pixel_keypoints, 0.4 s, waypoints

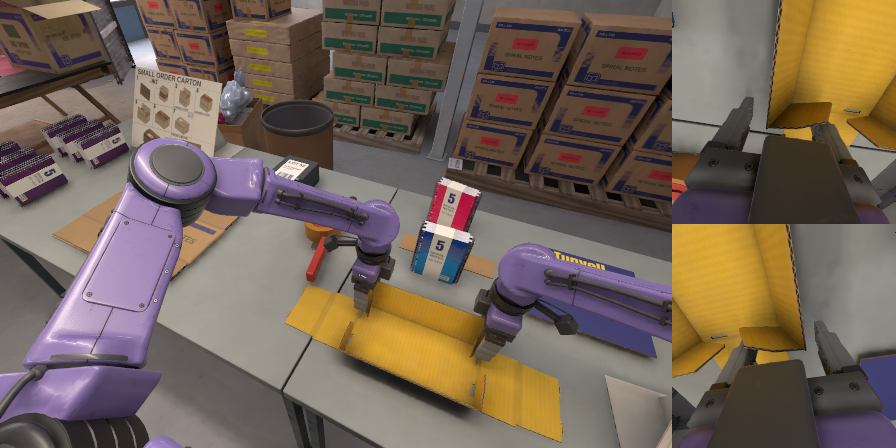R 302 224 636, 0 73 68, 43 -61 66, 76. L 72 151 717, -1 74 68, -43 61 -67, 76. Base. Head 26 43. Camera 637, 0 -74 -68

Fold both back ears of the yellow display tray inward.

R657608511633690511640631510 L545551488532628490546580490 B500500500
